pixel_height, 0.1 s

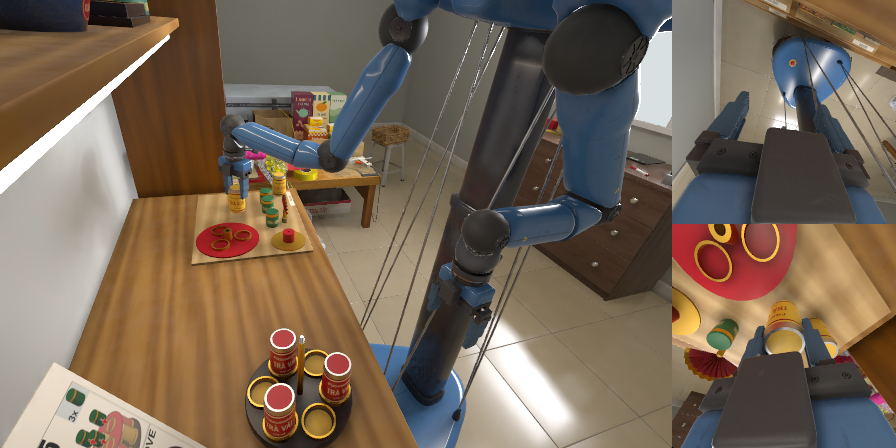R -296 534 1022, -3 100 1, -92 -3 39, 49. L 277 514 478, 0 100 0, -45 0 89, 94. Base. Camera 645, 4 53 85, 100 -8 0

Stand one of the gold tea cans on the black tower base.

R239188141501503504488 L451321131500500500500 B500500500
